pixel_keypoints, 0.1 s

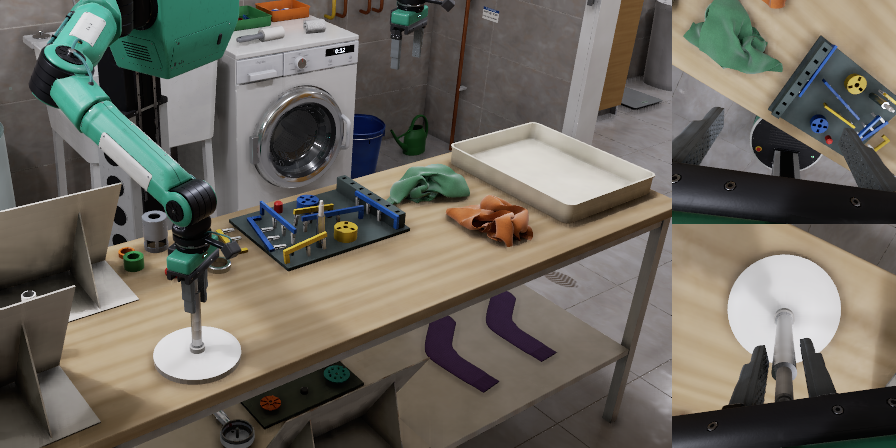R -265 145 1557, -4 88 48, -37 43 -82, 31. L 172 -406 2013, -4 88 48, -50 40 -77, 110. Base. Camera 1017, 4 -88 -48

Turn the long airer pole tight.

R357531501361602501359624499 L573178500557261500580242500 B500500500
